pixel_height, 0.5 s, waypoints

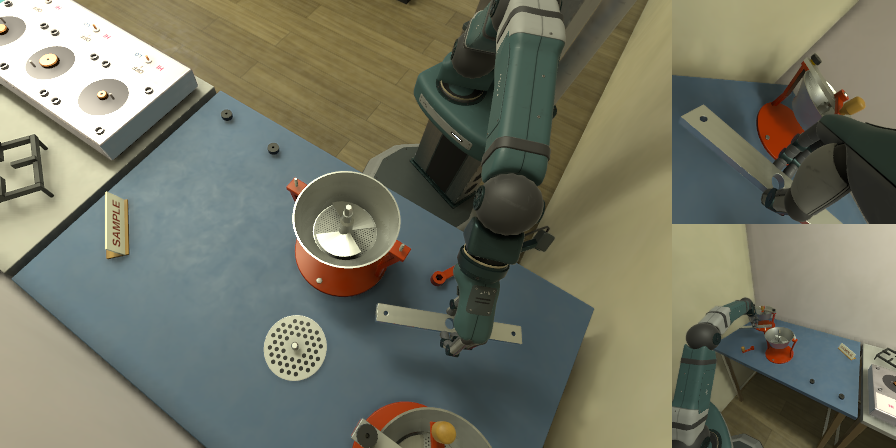R 208 609 110, -8 100 3, -14 2 -99, 23, tips 15 26 124, 21 64 126, 4 65 125. Camera 741, 3 90 43, 100 -3 0

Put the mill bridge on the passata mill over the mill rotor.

R375226236499535496485t502525492i500483494m500493497
